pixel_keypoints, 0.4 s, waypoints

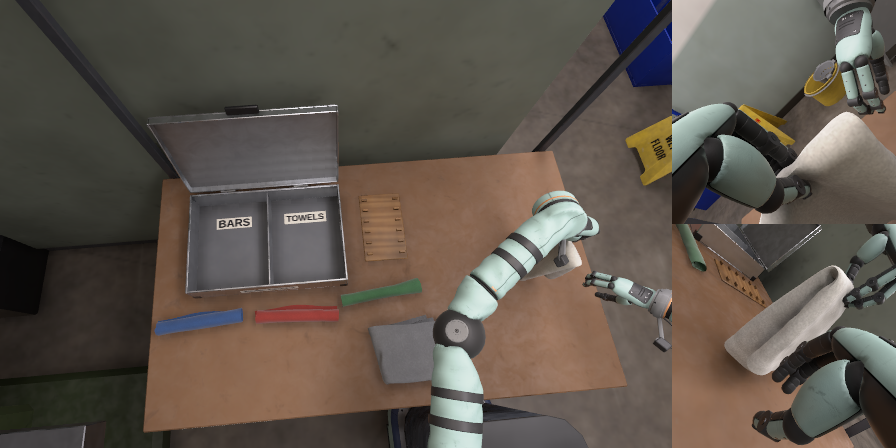R 626 158 935, -27 12 96, -72 -69 -11, 28, tips 13 19 104, 18 60 105, 3 59 105. L 527 32 873, 10 31 94, -98 20 4, 3, tips 13 -25 105, 19 -42 105, 3 -41 106. Base. Camera 1891, 0 -35 -94

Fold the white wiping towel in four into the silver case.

R806599500760604499750587500t500499500i500500500m500500500 L758494500727521500734518500t504464483i495524486m502512493 B500500500
